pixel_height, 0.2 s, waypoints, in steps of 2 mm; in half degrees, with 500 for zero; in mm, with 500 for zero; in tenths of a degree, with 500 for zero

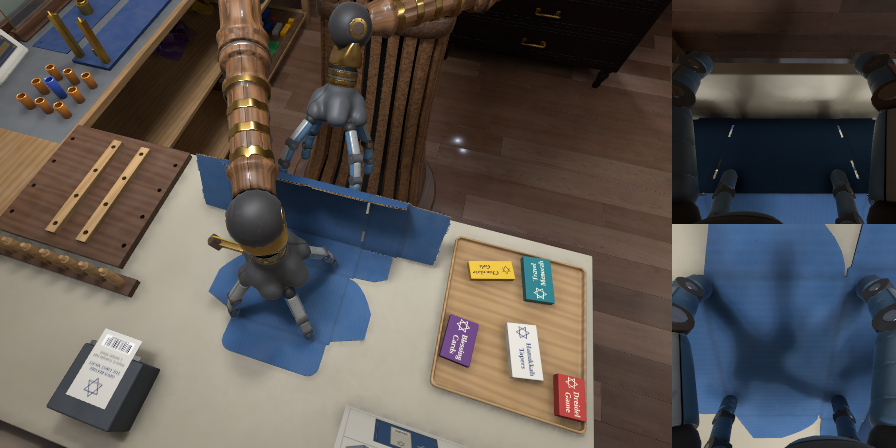R -118 737 259, 0 100 1, 88 -1 47, 195, tips 0 -110 178, 110 0 179, 0 111 179, -110 0 178. L -29 669 501, -17 82 -54, 85 41 35, 195, tips 0 110 179, 110 0 179, 1 -109 179, -109 1 179. Base. Camera 1555, -1 88 48, 100 2 0

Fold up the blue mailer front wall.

R284284404499500500491t500502501i499499501m498497500r501498500 L321181448500500500500t500500500i500500500m498497499r498498499 B500500500
